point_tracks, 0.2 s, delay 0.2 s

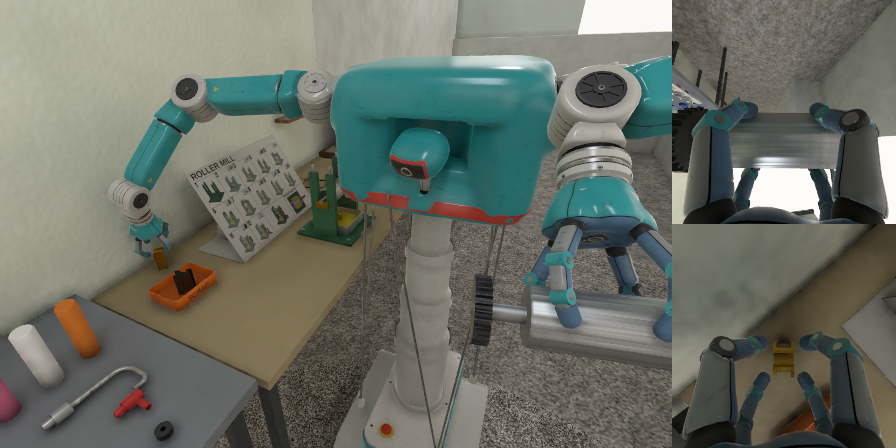R -523 61 1055, -9 61 78, 91 37 -18, 50, tips 0 -32 123, 31 0 123, 0 32 122, -32 0 122. L 224 84 308, -18 93 -31, 85 30 42, 73, tips 0 44 123, 45 0 123, 0 -42 123, -43 0 123. Base. Camera 619, -6 -87 -49
0: (141.5, 218.1, 0.961)
1: (145.2, 239.3, 1.062)
2: (165.0, 248.5, 1.049)
3: (0.000, -0.032, 0.123)
4: (0.031, 0.000, 0.123)
5: (0.000, 0.032, 0.122)
6: (-0.032, 0.000, 0.122)
10: (592.4, 193.4, 0.346)
11: (626.9, 331.5, 0.328)
12: (566.7, 310.6, 0.288)
13: (0.000, 0.044, 0.123)
14: (0.045, 0.000, 0.123)
15: (0.000, -0.042, 0.123)
16: (-0.043, 0.000, 0.123)
base: (0.000, 0.000, 0.000)

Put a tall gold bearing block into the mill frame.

0: (145.4, 228.2, 0.977)
1: (148.3, 248.1, 1.078)
2: (168.5, 257.5, 1.065)
3: (0.000, -0.033, 0.123)
4: (0.033, 0.000, 0.123)
5: (0.000, 0.033, 0.123)
6: (-0.034, 0.000, 0.123)
10: (593.0, 190.3, 0.346)
11: (622.7, 326.8, 0.324)
12: (572.6, 308.5, 0.291)
13: (0.001, 0.023, 0.119)
14: (0.009, 0.001, 0.111)
15: (0.010, -0.009, 0.112)
16: (-0.018, 0.001, 0.117)
